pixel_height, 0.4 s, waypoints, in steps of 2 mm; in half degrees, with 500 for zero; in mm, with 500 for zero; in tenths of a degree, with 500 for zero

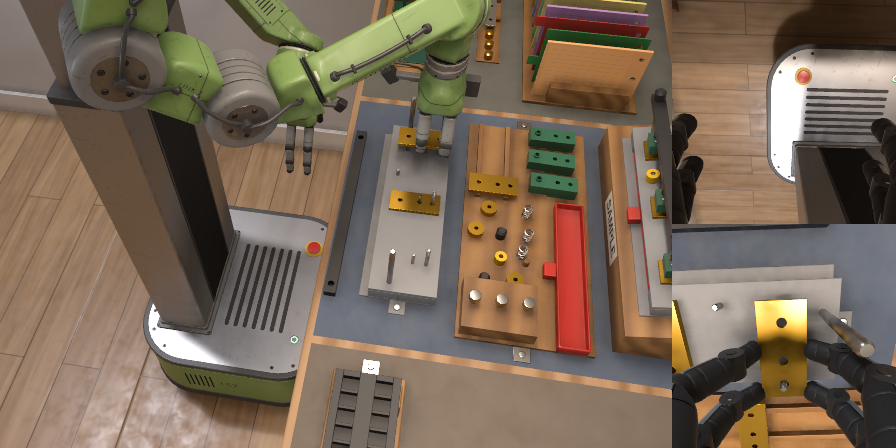R 151 806 715, 0 100 0, 18 0 98, 29, tips 18 -23 146, 18 22 147, -18 23 146, -18 -23 146. L -74 1090 955, 0 100 0, -16 0 -99, 126, tips 18 74 147, 18 -74 147, -18 -74 147, -18 74 147. Base. Camera 1692, -1 83 56, 100 1 0

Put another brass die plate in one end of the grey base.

R432140438500498500486t500529486i500459477m500461479r500539479 L304141301 B500500500
